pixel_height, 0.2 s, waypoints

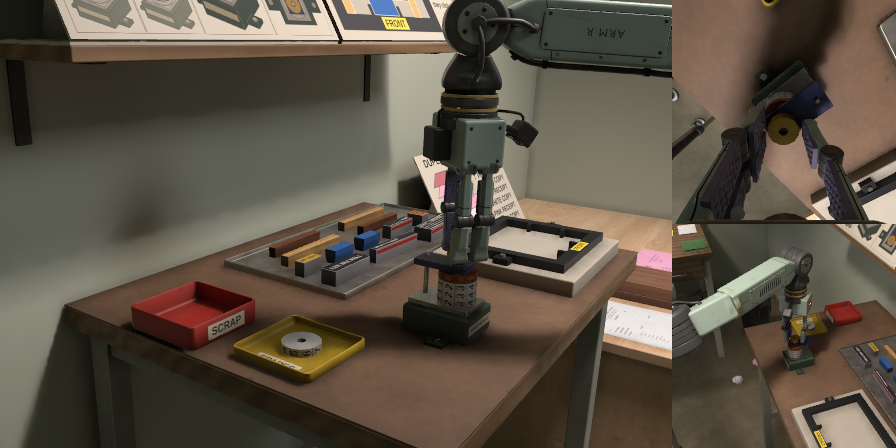R 150 233 754, 0 100 0, -28 0 96, 35. Camera 348, 0 27 96, 100 -1 0

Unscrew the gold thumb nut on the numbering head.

R459240115500504500500
